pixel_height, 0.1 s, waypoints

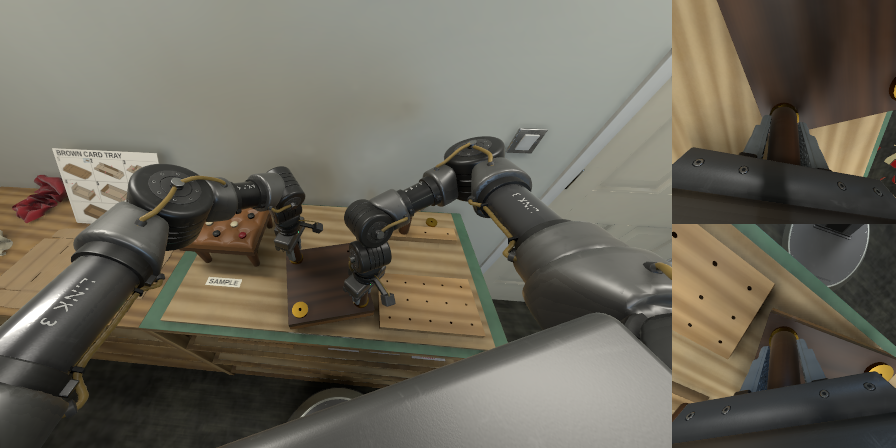R 73 632 288, 0 100 0, -72 0 -69, 36. L -135 633 435, 0 100 0, -32 0 -95, 36. Base. Head -16 49. Camera 744, 0 75 66, 100 0 0

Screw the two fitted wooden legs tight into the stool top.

R361293112500517500511 L294251111500515500511 B501500500 E505500
